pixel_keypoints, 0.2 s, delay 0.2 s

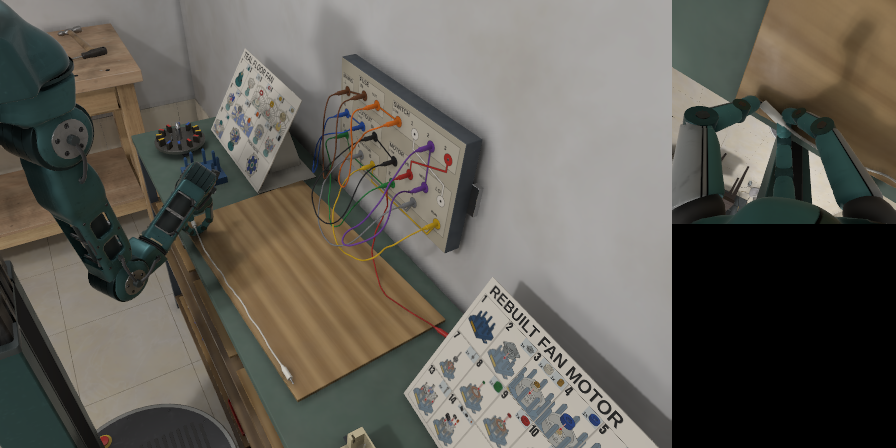R -366 10 1379, -10 67 74, 51 67 -54, 21, tips 0 -41 152, 5 3 154, -8 4 154. Base. Camera 1766, 2 -77 -63

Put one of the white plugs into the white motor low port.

R361470487357494494362510503t500512497i484490488m517490488 B500500500
